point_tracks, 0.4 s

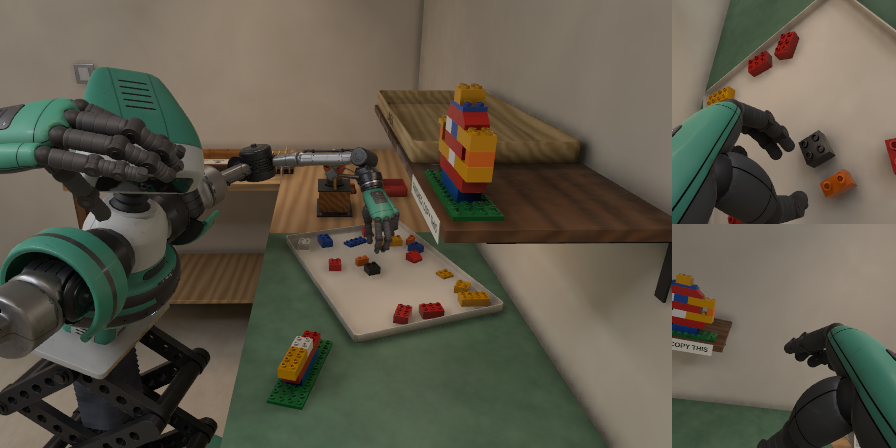R -195 -39 494, 64 54 55, 77 -43 -48, 96, tips 15 -12 123, 21 106 124, 4 106 125, -13 107 122, -28 104 102. L 99 50 1315, -1 92 38, -40 -36 84, 40, tips 15 -20 124, 23 -74 125, 6 -74 125, -10 -41 66, -22 -39 59. Base. Camera 621, 1 -92 -39
0: (8.5, 98.9, 0.428)
1: (99.0, 209.3, 0.521)
2: (169.3, 152.7, 0.466)
3: (0.015, -0.012, 0.123)
4: (0.021, 0.106, 0.124)
5: (0.004, 0.106, 0.125)
6: (-0.013, 0.107, 0.122)
7: (-0.028, 0.104, 0.102)
10: (375.9, 198.3, 1.269)
11: (368.5, 238.1, 1.340)
12: (379.4, 247.1, 1.290)
13: (0.015, -0.020, 0.124)
14: (0.023, -0.074, 0.125)
15: (0.006, -0.074, 0.125)
16: (-0.010, -0.041, 0.066)
17: (-0.022, -0.039, 0.059)
base: (0.000, 0.000, 0.000)

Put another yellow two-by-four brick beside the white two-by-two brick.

0: (8.3, 98.9, 0.428)
1: (98.8, 209.4, 0.521)
2: (169.2, 152.7, 0.466)
10: (388.8, 187.5, 1.371)
11: (383.5, 224.4, 1.445)
12: (389.3, 233.1, 1.391)
17: (-0.021, -0.039, 0.059)
